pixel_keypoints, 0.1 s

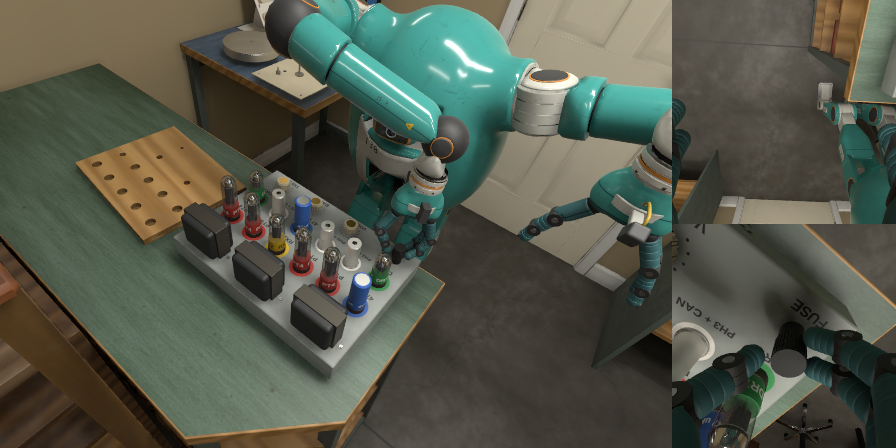R 120 46 739, -21 75 63, 98 12 17, 26, tips 0 -22 145, 12 21 146, -12 21 146. L 333 50 521, -11 68 73, -79 -51 35, 126, tips 0 75 145, 12 -74 147, -12 -74 147. Base. Camera 650, 11 -68 -73

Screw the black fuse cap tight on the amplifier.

R583461498553539490569532506t500501500i500500500m500500500 L802457500 B500500500
